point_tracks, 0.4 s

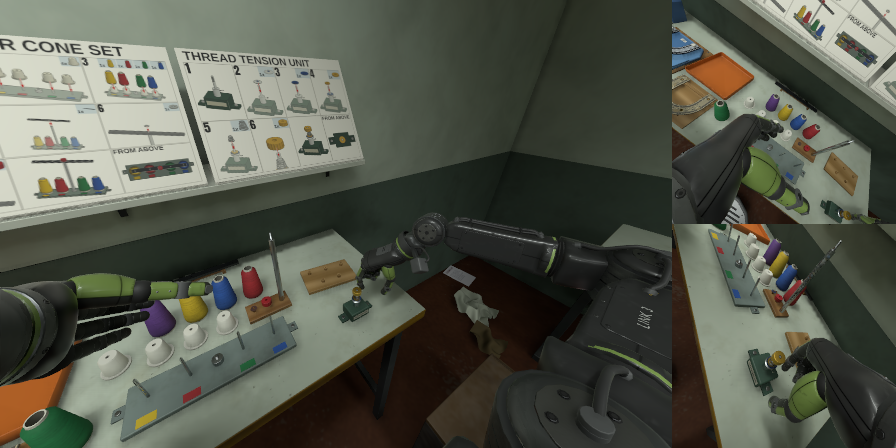R 100 170 597, -1 86 50, -95 -16 26, 25, tips 15 20 125, 15 78 126, 6 43 74, -10 40 66, -22 39 60. L -208 85 279, 43 15 89, 90 -18 -40, 96, tips 15 12 123, 21 -106 124, 4 -106 125, -13 -107 122, -28 -104 102. Base. Camera 1320, 0 -86 -50
0: (377.0, 250.7, 0.537)
1: (381.1, 288.9, 0.591)
2: (364.1, 284.9, 0.603)
3: (0.015, 0.020, 0.125)
4: (0.015, 0.078, 0.126)
5: (0.006, 0.043, 0.074)
6: (-0.010, 0.040, 0.066)
7: (-0.022, 0.039, 0.060)
10: (-2.0, 310.3, 0.172)
11: (198.8, 288.3, 0.256)
12: (142.4, 294.0, 0.302)
13: (0.015, 0.012, 0.123)
14: (0.021, -0.106, 0.124)
15: (0.004, -0.106, 0.125)
16: (-0.013, -0.107, 0.122)
17: (-0.028, -0.104, 0.102)
base: (0.000, 0.000, 0.000)

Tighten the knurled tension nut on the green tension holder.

0: (364.0, 246.8, 0.553)
1: (368.4, 282.9, 0.612)
2: (352.6, 282.1, 0.613)
3: (0.015, 0.021, 0.125)
4: (0.015, 0.074, 0.126)
7: (-0.021, 0.039, 0.060)
10: (0.0, 309.3, 0.173)
11: (199.2, 287.8, 0.257)
12: (142.9, 293.6, 0.304)
